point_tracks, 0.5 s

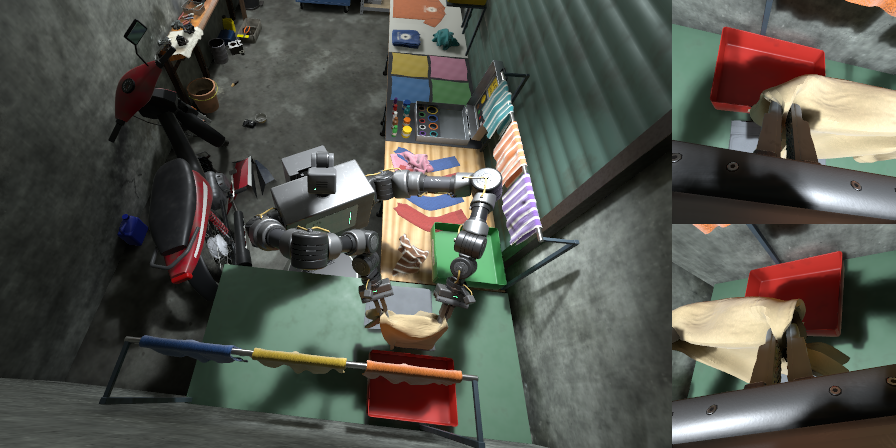R 168 317 1117, 33 91 24, -94 30 13, 8. L 372 335 1111, -25 93 27, -97 -26 -2, 7. Base. Camera 2278, 2 -48 -88
0: (372.6, 283.6, 1.089)
1: (386.7, 312.2, 1.115)
2: (379.1, 314.3, 1.119)
10: (453.5, 288.8, 1.079)
11: (437.8, 317.9, 1.111)
12: (445.2, 319.8, 1.111)
base: (0.000, 0.000, 0.000)

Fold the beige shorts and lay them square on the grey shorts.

0: (377.0, 282.5, 1.100)
1: (390.7, 312.1, 1.119)
2: (384.1, 314.0, 1.122)
10: (457.5, 287.7, 1.091)
11: (442.4, 317.8, 1.114)
12: (449.9, 319.8, 1.115)
